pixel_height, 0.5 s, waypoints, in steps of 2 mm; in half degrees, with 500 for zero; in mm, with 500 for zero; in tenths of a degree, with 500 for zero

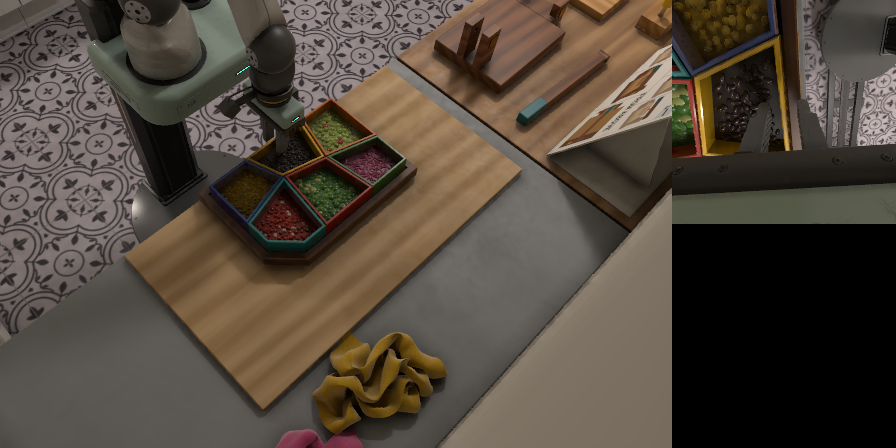R -80 922 707, -2 100 -3, -70 0 72, 26. Base. Camera 1845, 3 87 50, 100 -3 0

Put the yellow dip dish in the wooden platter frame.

R273115496 B500500500
